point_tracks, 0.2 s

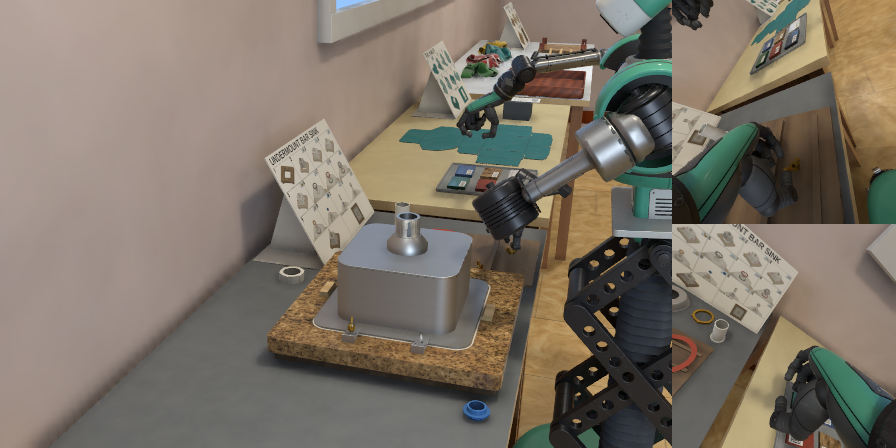R 384 -231 2085, -1 94 35, -91 -15 38, 13, tips 17 27 107, 17 67 108, 6 43 74, -10 40 66, -21 39 59. L 426 56 1886, 0 93 36, 21 35 -91, 11, tips 17 -28 106, 18 -65 108, 6 -43 74, -10 -40 66, -22 -39 60. Base. Camera 1513, 0 -93 -36
0: (479.3, 94.3, 2.043)
1: (482.0, 138.8, 2.079)
2: (470.1, 137.5, 2.091)
3: (0.017, 0.027, 0.107)
4: (0.017, 0.067, 0.108)
5: (0.006, 0.043, 0.074)
6: (-0.010, 0.040, 0.066)
7: (-0.021, 0.039, 0.059)
10: (511.9, 199.7, 1.843)
11: (510.5, 248.1, 1.872)
12: (505.3, 243.4, 1.900)
13: (0.017, -0.028, 0.106)
14: (0.018, -0.065, 0.108)
15: (0.006, -0.043, 0.074)
16: (-0.010, -0.040, 0.066)
17: (-0.022, -0.039, 0.060)
base: (0.000, 0.000, 0.000)

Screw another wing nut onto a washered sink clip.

0: (479.3, 94.3, 2.043)
1: (482.2, 138.8, 2.079)
2: (470.0, 137.5, 2.091)
10: (512.9, 199.0, 1.843)
11: (510.6, 247.4, 1.872)
12: (507.4, 242.6, 1.901)
14: (0.017, -0.065, 0.108)
15: (0.006, -0.043, 0.073)
17: (-0.021, -0.039, 0.059)
